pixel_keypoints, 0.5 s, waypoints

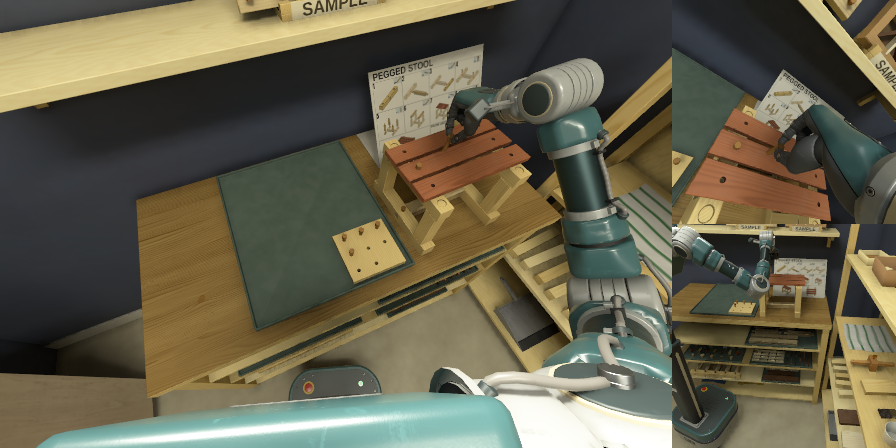R 254 -194 591, -4 39 92, -29 -89 37, 0, tips 15 36 124, 16 58 125, 7 45 63, -10 42 56, -22 42 51. Base. Head -4 59. Camera 1585, 0 -51 -86

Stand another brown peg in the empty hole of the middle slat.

R692274603661348583658342580t505531485i506468484m500500500r500500500l500500500 B500500500
